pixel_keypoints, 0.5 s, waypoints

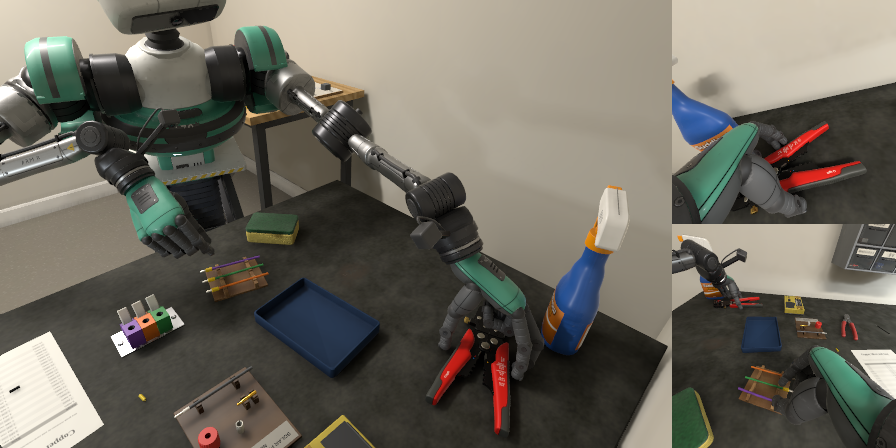R -216 34 660, 46 62 64, 41 50 -77, 6, tips 15 32 124, 16 62 126, 6 43 74, -10 40 66, -21 39 60. L 199 177 540, -11 96 27, -88 -22 42, 81, tips 15 2 124, 24 -94 126, 7 -93 125, -10 -40 66, -22 -39 60. Base. Camera 457, 0 -84 -54

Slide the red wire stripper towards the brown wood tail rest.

R316458500t500501500i500500499m500500501r500500500l500500500 L664574503614677497677711510t500489500i500502500m499510500r500500500l501500500 B500500500
